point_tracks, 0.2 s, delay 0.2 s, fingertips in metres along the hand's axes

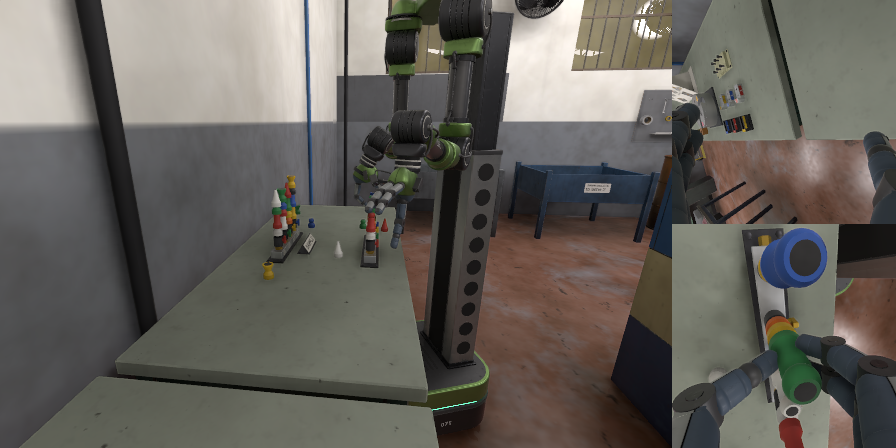R 126 -71 1242, 17 95 27, 98 -13 -15, 12, tips 0 -12 143, 12 18 146, -12 18 145. L 109 5 736, -40 84 -36, 40 52 76, 126, tips 0 75 145, 12 -74 147, -12 -74 147. Base. Camera 462, 0 -96 -29
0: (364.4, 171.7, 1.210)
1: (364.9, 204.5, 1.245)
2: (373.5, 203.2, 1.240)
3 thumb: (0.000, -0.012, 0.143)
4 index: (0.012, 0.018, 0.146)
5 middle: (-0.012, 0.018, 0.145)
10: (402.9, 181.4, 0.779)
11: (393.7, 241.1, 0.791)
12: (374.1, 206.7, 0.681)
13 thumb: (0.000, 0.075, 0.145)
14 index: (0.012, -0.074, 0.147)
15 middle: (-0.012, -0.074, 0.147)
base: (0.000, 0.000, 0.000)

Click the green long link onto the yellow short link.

0: (364.7, 171.4, 1.210)
1: (364.6, 204.3, 1.245)
2: (374.0, 203.0, 1.239)
3 thumb: (0.000, -0.014, 0.144)
4 index: (0.012, 0.019, 0.146)
5 middle: (-0.012, 0.019, 0.146)
10: (403.0, 181.3, 0.779)
11: (393.8, 240.9, 0.791)
12: (374.3, 206.5, 0.681)
